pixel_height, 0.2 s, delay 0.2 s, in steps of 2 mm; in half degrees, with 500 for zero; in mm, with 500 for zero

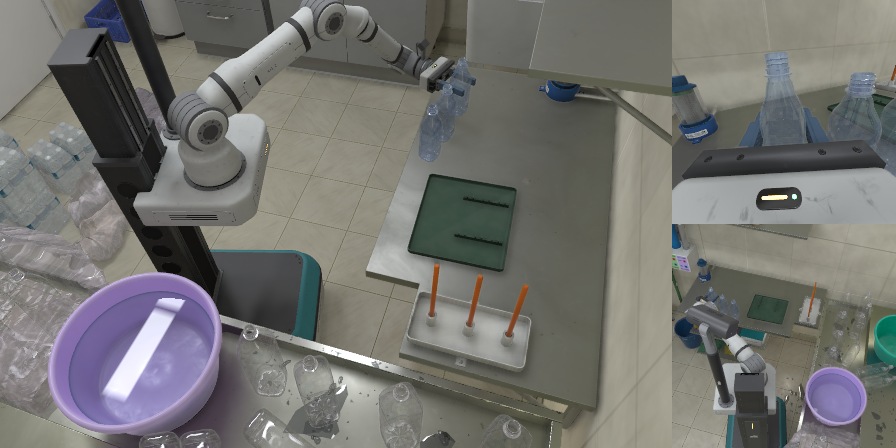R 288 1000 1280, 76 1 -65, -65 0 -76, 49. Camera 1892, -6 78 63, 100 8 0

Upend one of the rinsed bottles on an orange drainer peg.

R471059501509502492497
